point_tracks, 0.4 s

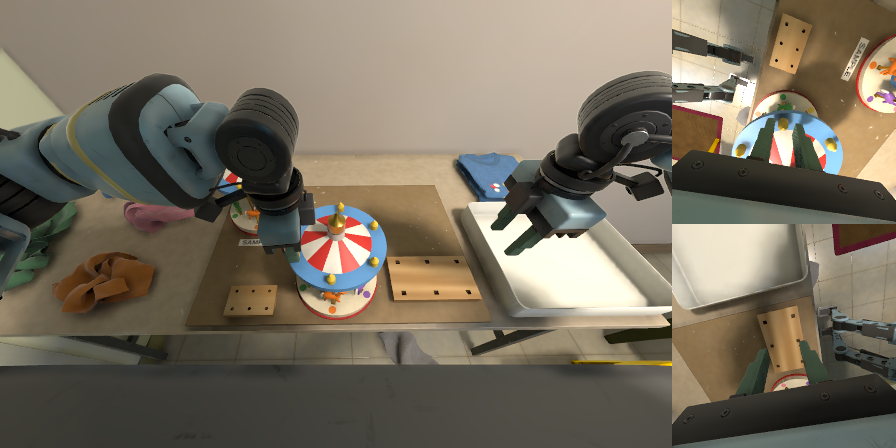R 299 22 392, 0 62 78, 1 78 -62, 43. L -75 41 389, 0 62 78, -11 -78 62, 26. Base. Head 0 51. Camera 534, 0 -62 -78
0: (559.4, 183.3, 0.298)
1: (497.5, 221.7, 0.411)
2: (515.1, 251.0, 0.372)
10: (278.0, 197.8, 0.295)
11: (292.1, 236.1, 0.403)
12: (291.7, 258.2, 0.375)
base: (0.000, 0.000, 0.000)
head: (0.000, 0.898)

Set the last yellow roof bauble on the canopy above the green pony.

0: (559.4, 183.3, 0.298)
1: (497.5, 221.7, 0.411)
2: (515.0, 251.0, 0.372)
10: (237.6, 191.6, 0.287)
11: (263.2, 232.3, 0.395)
12: (260.2, 254.7, 0.367)
